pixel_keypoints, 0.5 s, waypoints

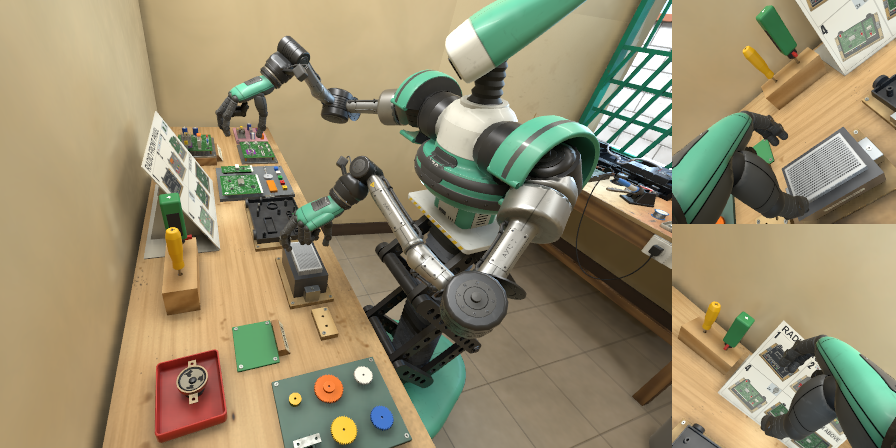R -230 -230 836, -24 84 49, -86 6 -51, 65, tips 15 7 124, 23 86 126, 6 86 125, -10 40 65, -22 39 59. L -68 45 799, -15 81 57, 95 -4 32, 75, tips 15 -1 124, 23 -92 125, 6 -91 125, -10 -40 63, -22 -39 56. Base. Camera 630, 12 -83 -55

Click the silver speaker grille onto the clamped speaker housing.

R412285499425363502389358497t499500500i500501500m500500500r500500500l500500500 L486454389496528392456525395t500499500i500500500m500500500r500500503l500500503 B500500500
